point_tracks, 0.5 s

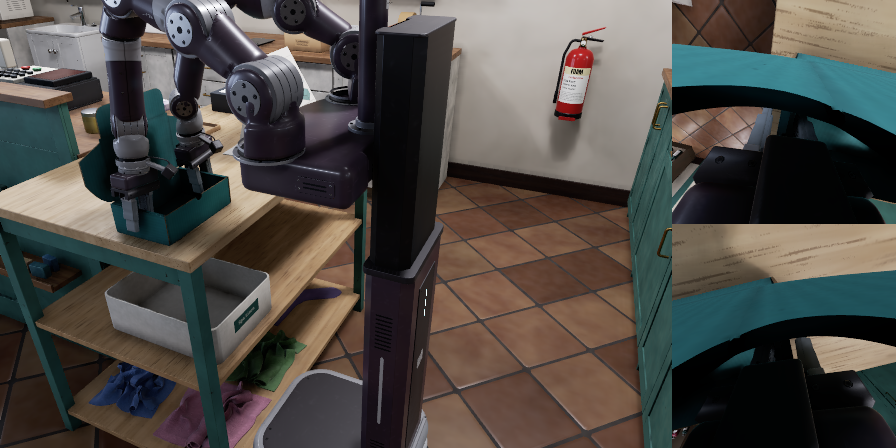R -348 -104 1346, 6 82 58, 42 -54 72, 32. L -443 -3 1161, -5 92 38, 42 -33 85, 32. Base. Camera 602, 0 -87 -49
0: (192.1, 142.0, 1.277)
1: (196.0, 188.4, 1.327)
2: (208.2, 178.7, 1.364)
10: (133.4, 170.9, 1.115)
11: (147.4, 218.1, 1.183)
12: (130.3, 225.7, 1.139)
base: (0.000, 0.000, 0.000)

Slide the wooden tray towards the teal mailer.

0: (195.1, 114.2, 1.255)
1: (199.7, 163.0, 1.302)
2: (213.4, 153.7, 1.340)
10: (128.0, 139.3, 1.078)
11: (146.3, 189.8, 1.147)
12: (126.6, 197.4, 1.099)
